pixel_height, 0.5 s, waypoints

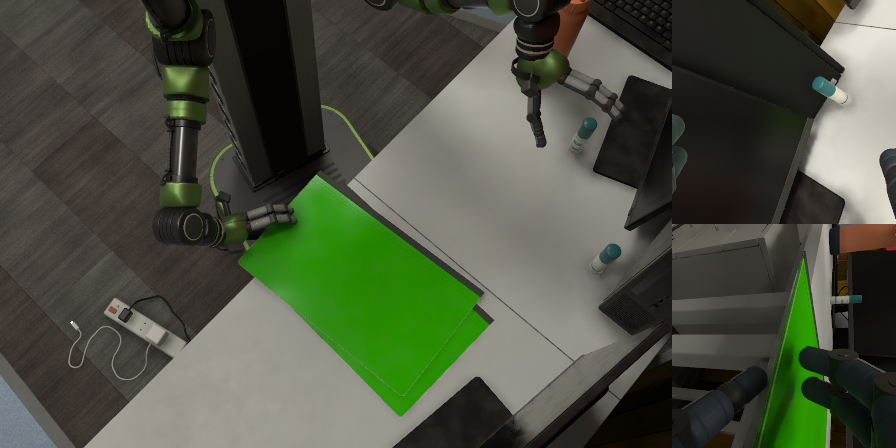R -143 1374 530, 91 29 30, 27 -96 9, 21, tips 0 -20 145, 12 18 146, -12 19 146. L 374 1100 592, 58 51 -64, -64 76 3, 126, tips 0 75 145, 12 -74 147, -12 -74 147. Camera 1378, -3 93 35, 100 3 0

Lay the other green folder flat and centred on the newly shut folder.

R277212005500493500502t500499500i500500500m500500500 L575124278
